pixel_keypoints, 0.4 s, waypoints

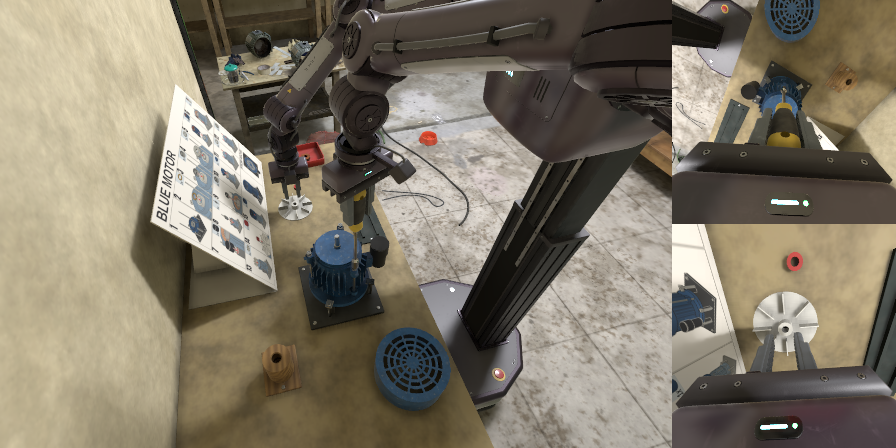R -136 -94 1096, 2 67 75, 97 -19 14, 26. L 38 -20 627, 4 67 74, -79 48 -39, 32. Base. Camera 821, -3 -66 -75

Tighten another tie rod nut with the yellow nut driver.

R451409500 L521400504521486509521474498 B500500500
